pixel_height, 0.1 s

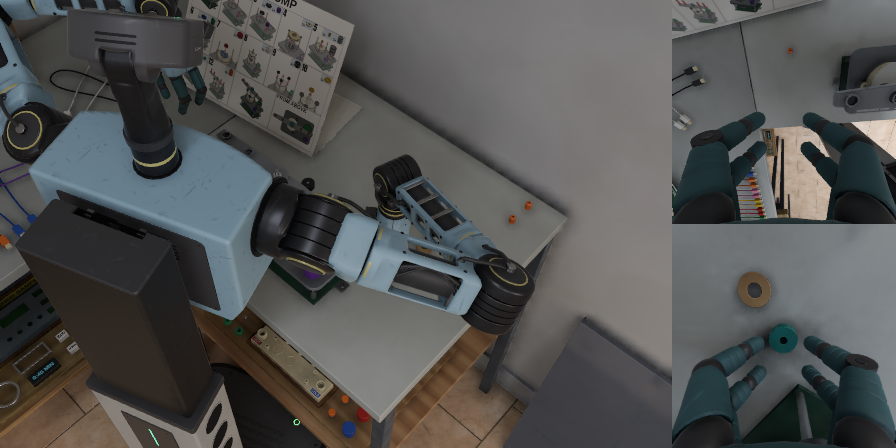R 104 1205 821, 0 100 -1, -11 -1 -99, 40, tips 18 -28 131, 19 28 131, -19 28 131, -19 -28 131. L -295 971 1014, 0 100 0, 66 0 -75, 38, tips 19 27 131, 19 -27 131, -19 -27 131, -19 27 131. Base. Camera 1230, 0 81 59, 100 0 0

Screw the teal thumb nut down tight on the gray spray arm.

R389251015500500500501t500500500i500500500m500500500r500500500 L181095259500500500501t500500500i500500500m500500500r500500500 B500500500
